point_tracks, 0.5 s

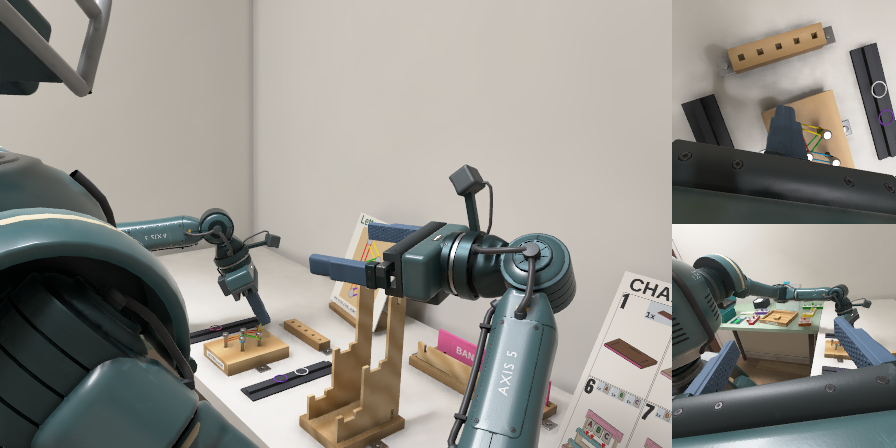R 18 26 657, -83 -10 56, 56 -28 78, 110. L -144 186 1148, 39 88 27, 13 24 -96, 0. Base. Camera 530, 3 -97 -25
0: (449.3, 260.8, 0.591)
1: (317.4, 265.5, 0.607)
2: (379.2, 229.8, 0.708)
10: (236.0, 265.0, 1.115)
11: (262.7, 318.9, 1.138)
12: (262.6, 314.9, 1.158)
base: (0.000, 0.000, 0.000)

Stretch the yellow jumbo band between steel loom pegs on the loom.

0: (449.2, 260.7, 0.592)
1: (317.5, 265.4, 0.608)
2: (379.2, 229.8, 0.709)
10: (228.1, 258.5, 1.112)
11: (252.6, 313.4, 1.136)
12: (252.7, 309.4, 1.156)
